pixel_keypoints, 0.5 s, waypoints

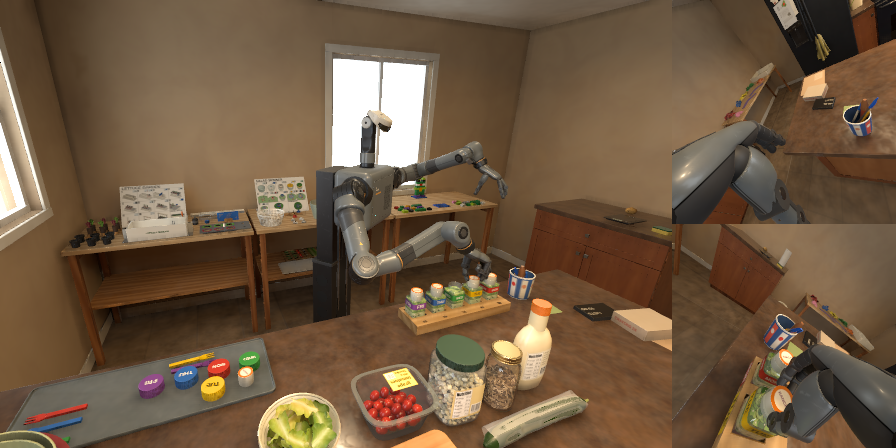R 521 199 1221, 1 95 31, 99 -6 14, 34, tips 17 20 124, 26 70 125, 6 71 124, -13 42 57. L 723 -141 1526, -1 95 31, -87 -16 47, 96, tips 17 13 122, 29 -106 123, 6 -107 125, -18 -107 121. Base. Camera 701, 1 -95 -32

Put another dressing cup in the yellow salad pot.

R636526463621572466642571464t500487500i501516500m500516500r500499505 L655416499638452500665456500 B500500500
